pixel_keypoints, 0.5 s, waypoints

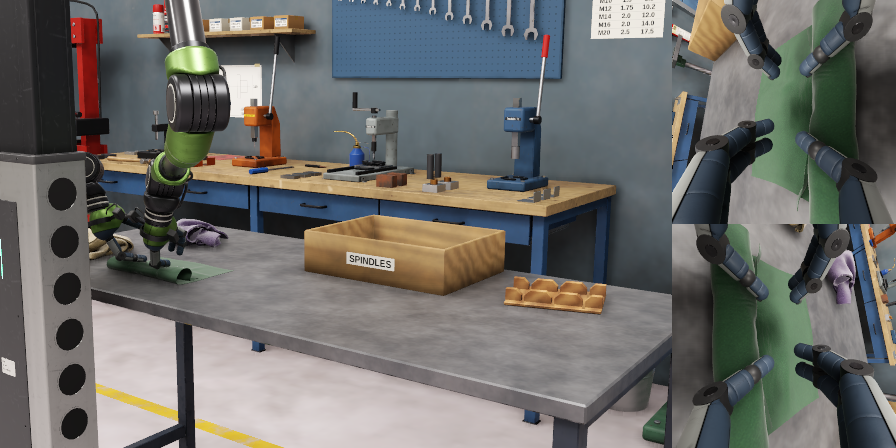R -384 73 1956, 5 51 86, 45 -78 44, 22, tips 0 -19 146, 12 19 146, -12 19 147. L -453 62 2010, 72 61 34, -45 78 -44, 23, tips 0 21 146, 12 -19 147, -12 -19 147. Base. Camera 458, 0 -99 -17

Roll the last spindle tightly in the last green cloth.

R335507514340558512352533514t500493501i500500500m500500500 L281494514315551513326526514t500507501i500500500m500500500 B500500500
